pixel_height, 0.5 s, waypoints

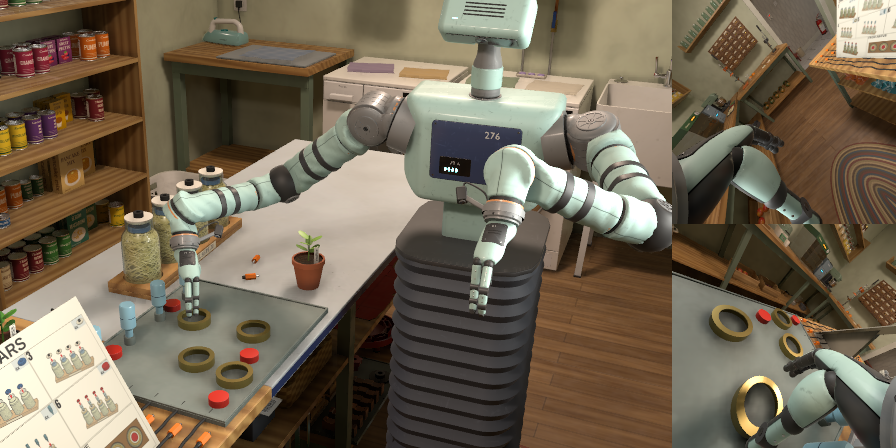R -297 838 1541, 1 100 0, 16 0 -99, 81, tips 13 -10 103, 18 88 105, 4 90 105. L 242 579 1107, 0 100 0, 34 0 94, 81, tips 13 10 103, 18 -89 104, 3 -90 105. Base. Camera 901, 1 39 92, 100 -2 0

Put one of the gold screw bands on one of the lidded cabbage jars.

R193307046499499501500t500503501i500499500m500499500 L481293322500500500500 B500500500
